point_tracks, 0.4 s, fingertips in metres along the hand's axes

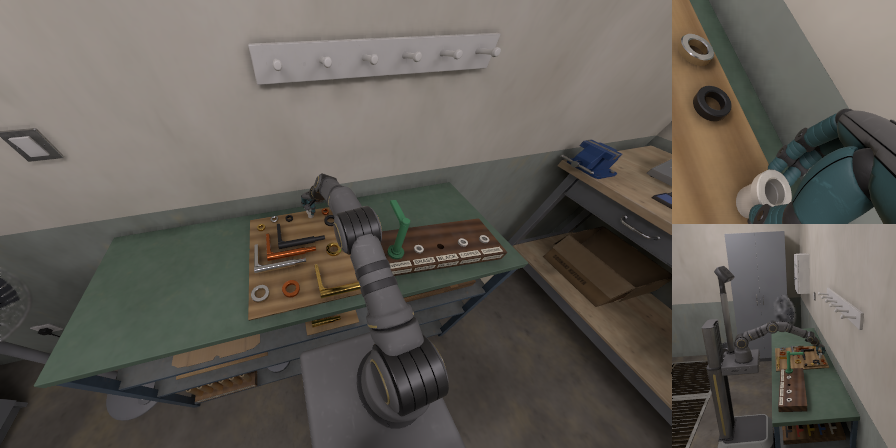R -109 -57 927, 0 68 74, -63 -57 52, 26, tips 13 19 104, 18 56 105, 4 57 105. Base. Camera 688, 0 -68 -73
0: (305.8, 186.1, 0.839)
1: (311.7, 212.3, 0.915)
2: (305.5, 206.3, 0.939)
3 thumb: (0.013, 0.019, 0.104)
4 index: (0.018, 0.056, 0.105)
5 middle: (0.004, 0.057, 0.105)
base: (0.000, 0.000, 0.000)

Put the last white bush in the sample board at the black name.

0: (306.0, 181.2, 0.821)
1: (310.9, 207.2, 0.902)
2: (306.8, 203.3, 0.917)
3 thumb: (0.015, 0.035, 0.100)
4 index: (0.017, 0.045, 0.102)
5 middle: (0.004, 0.051, 0.103)
